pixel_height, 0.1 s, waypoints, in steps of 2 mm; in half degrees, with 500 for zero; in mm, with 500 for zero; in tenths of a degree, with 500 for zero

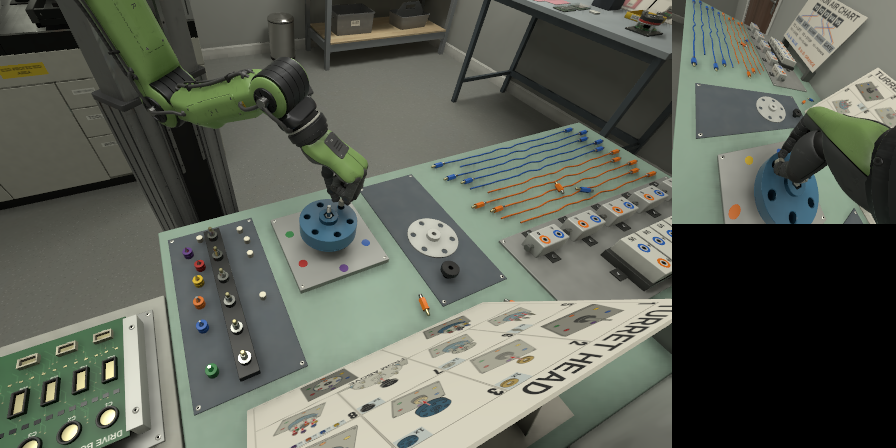R 34 422 448, 1 100 0, 94 -1 -35, 1, tips 15 34 124, 16 56 125, 7 45 63, -10 42 56. Base. Camera 1365, 4 74 67, 100 -5 0

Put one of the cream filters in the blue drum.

R342200467500500500499t501509497i501492497m500500500r500499501 B500500500
